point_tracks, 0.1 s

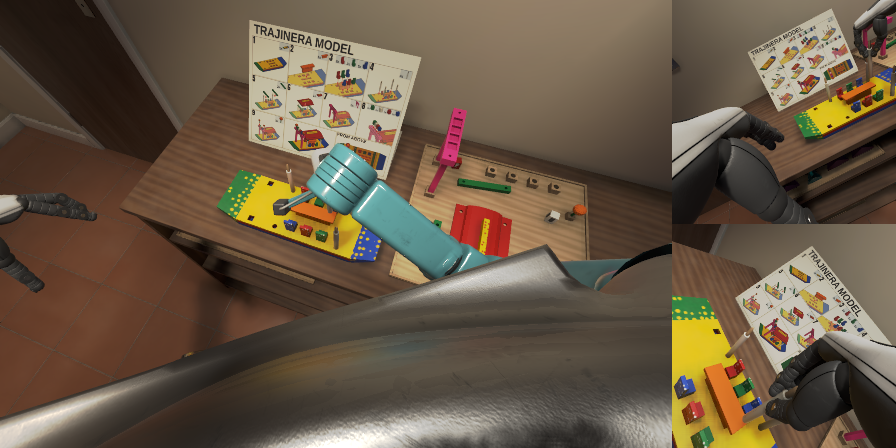R -20 -66 591, 0 42 91, -12 -90 42, 4, tips 14 36 124, 21 54 125, 4 56 125. L -415 36 451, 28 50 82, -27 86 -44, 96, tips 15 12 123, 21 -106 124, 4 -106 125. Base. Head -17 63. Camera 681, 0 -45 -89
0: (322.5, 151.4, 0.482)
1: (325.6, 195.1, 0.586)
2: (324.3, 184.9, 0.596)
3: (0.014, 0.036, 0.124)
4: (0.021, 0.054, 0.125)
5: (0.004, 0.056, 0.125)
10: (-44.6, 202.2, 0.353)
11: (33.3, 282.9, 0.426)
12: (84.8, 214.1, 0.476)
13: (0.015, 0.012, 0.123)
14: (0.021, -0.106, 0.124)
15: (0.004, -0.106, 0.125)
base: (0.000, 0.000, 0.000)
head: (-0.301, 1.099)

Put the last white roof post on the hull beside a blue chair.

0: (288.1, 154.0, 0.485)
1: (296.7, 196.2, 0.590)
2: (295.9, 187.6, 0.598)
3: (0.014, 0.043, 0.122)
4: (0.020, 0.051, 0.124)
5: (0.005, 0.052, 0.123)
10: (-44.7, 202.6, 0.353)
11: (33.5, 283.1, 0.426)
12: (84.8, 214.2, 0.476)
head: (-0.299, 1.096)
